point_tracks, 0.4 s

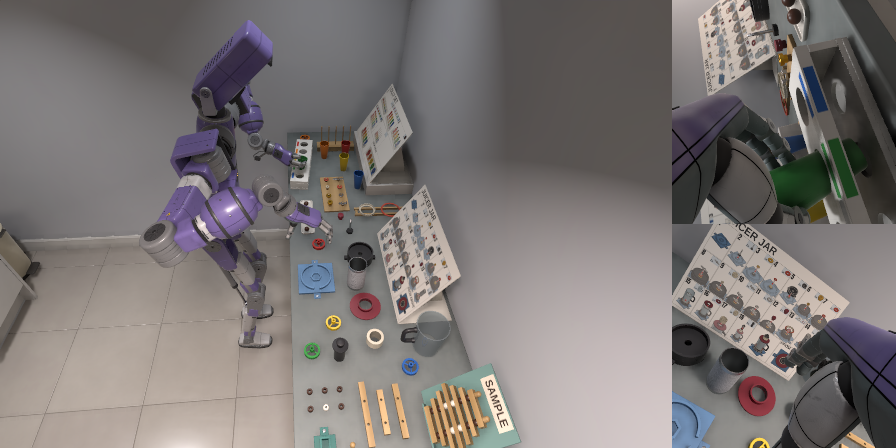R -83 33 1181, -4 69 72, 100 -3 9, 96, tips 15 -12 123, 21 106 124, 4 106 125, -13 107 122. L -163 -292 1833, 76 0 65, -51 -61 61, 37, tips 16 -19 124, 24 -71 125, 7 -72 125, -10 -40 61. Base. Camera 2070, 4 -69 -72
0: (307.0, 205.0, 1.095)
1: (287.8, 234.9, 1.176)
2: (326.7, 233.5, 1.187)
3: (0.015, -0.012, 0.123)
4: (0.021, 0.106, 0.124)
5: (0.004, 0.106, 0.125)
6: (-0.013, 0.107, 0.122)
10: (277.7, 157.2, 1.756)
11: (297.1, 156.9, 1.851)
12: (302.7, 163.1, 1.816)
13: (0.016, -0.019, 0.124)
14: (0.024, -0.071, 0.125)
15: (0.007, -0.072, 0.125)
16: (-0.010, -0.040, 0.061)
base: (0.000, 0.000, 0.000)

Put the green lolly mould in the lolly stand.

0: (306.9, 204.9, 1.095)
1: (287.7, 234.8, 1.176)
2: (326.6, 233.4, 1.187)
10: (275.5, 162.0, 1.763)
11: (296.9, 157.8, 1.841)
12: (301.1, 162.7, 1.816)
13: (0.016, -0.035, 0.121)
14: (0.023, -0.063, 0.124)
15: (0.006, -0.063, 0.123)
16: (-0.010, -0.041, 0.057)
